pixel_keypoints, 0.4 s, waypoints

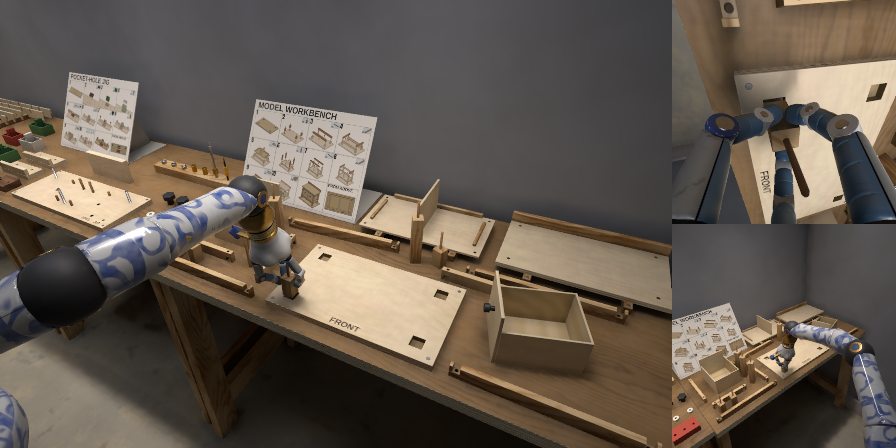R -116 117 955, 17 67 73, 85 -48 24, 20, tips 0 -10 147, 9 5 146, -29 16 148. Base. Camera 697, -5 -82 -56

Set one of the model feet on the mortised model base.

R430527506442583506452573502t500500500i498501499m505497499
